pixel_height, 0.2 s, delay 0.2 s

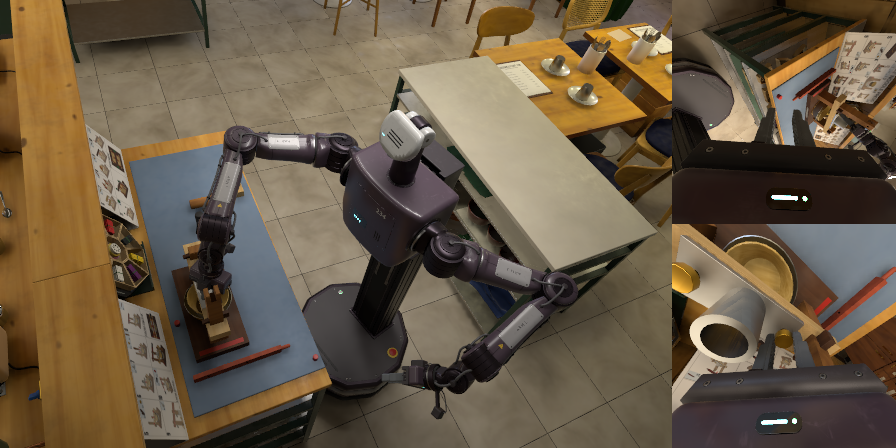R -208 1292 678, -8 98 -18, 92 0 -39, 25. L 321 1280 456, -69 69 19, -72 -68 -14, 23. Base. Camera 1490, 11 79 61, 99 -13 0

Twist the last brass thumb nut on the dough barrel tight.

R209297197500459500515 L389378210 B500500500
